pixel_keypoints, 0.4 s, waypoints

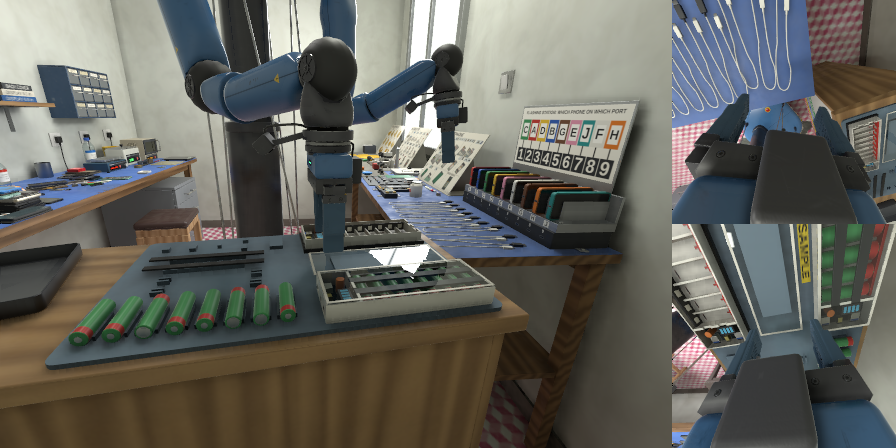R -12 14 469, -1 94 34, 20 33 -92, 71. L 289 -174 790, 11 96 25, -33 27 -91, 94. Base. Camera 1102, 1 -94 -33

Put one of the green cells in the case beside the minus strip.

R450418290451539326456588287 L609325500 B500500500
